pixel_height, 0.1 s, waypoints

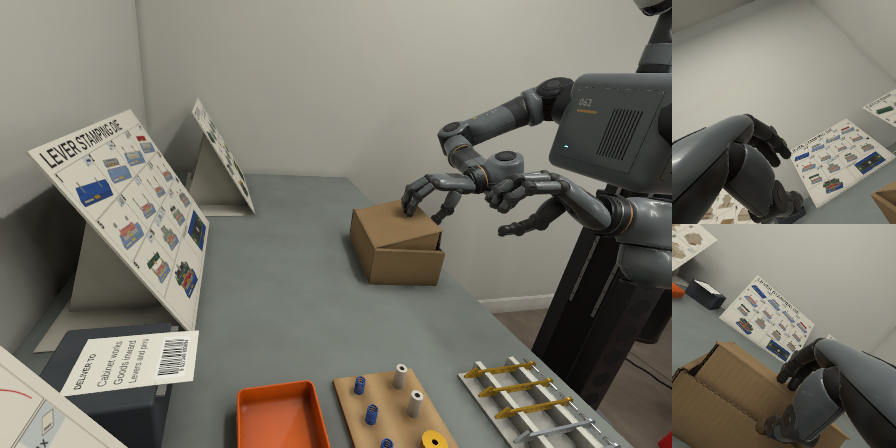R 221 258 728, -48 87 -7, -87 -49 -12, 43, tips 17 17 124, 26 76 125, 6 77 125, -15 75 121. L 284 164 512, -83 55 6, 56 83 8, 43, tips 16 -17 124, 26 -76 124, 6 -76 124, -15 -77 121. Base. Camera 369, 4 38 92, 99 -11 0

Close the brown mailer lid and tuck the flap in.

R420215110502501486515t500491500i501512500m500511500r499511500 L502214205t500500500i500500500m500501500r500500500 B500500500
